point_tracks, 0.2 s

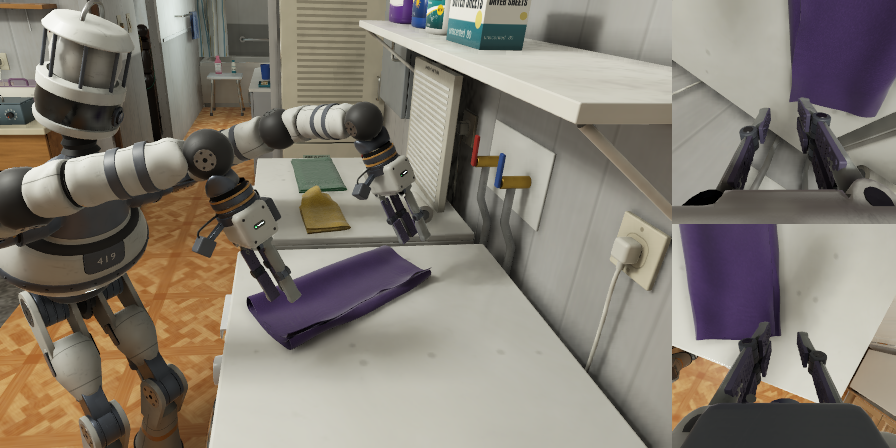R -82 97 735, 40 83 38, 58 9 -81, 34. L 151 13 917, 44 86 28, -55 1 83, 34. Camera 1375, 3 -90 -44
0: (245.5, 221.2, 0.689)
1: (273.7, 282.5, 0.757)
2: (290.9, 289.4, 0.713)
10: (387.8, 174.7, 0.883)
11: (403.5, 229.5, 0.939)
12: (422.9, 229.6, 0.894)

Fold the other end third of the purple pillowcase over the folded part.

0: (211.5, 210.5, 0.679)
1: (233.8, 271.5, 0.764)
2: (261.5, 284.8, 0.690)
10: (363.3, 161.7, 0.893)
11: (370.4, 217.0, 0.968)
12: (402.2, 218.2, 0.891)
